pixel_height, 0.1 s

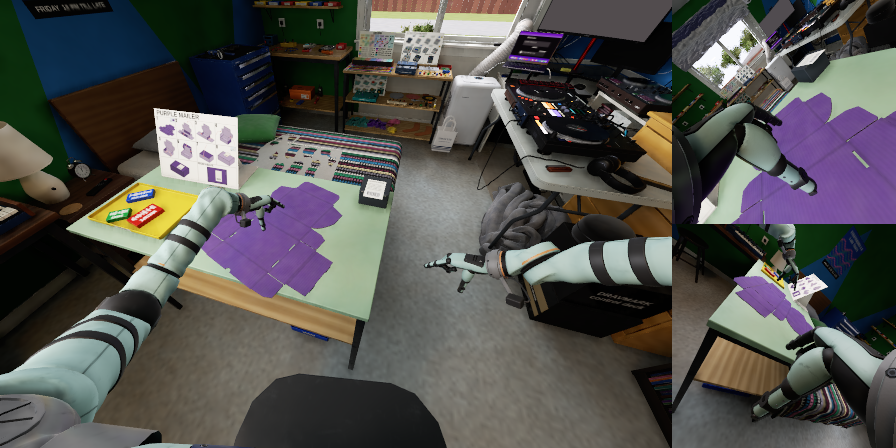R 281 531 296, -23 97 3, -77 -20 61, 61, tips 13 -11 103, 13 89 104, 5 37 62. L -210 530 519, 22 97 11, -52 21 -83, 61, tips 13 11 103, 13 -89 104, 5 -36 63. Base. Head 5 44. Camera 651, 0 74 68, 100 0 0

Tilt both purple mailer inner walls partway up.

R444276119500500500499t500500500i501500500m500500501 L273216122500500500501t500500500i500500500m500500500 B502511497
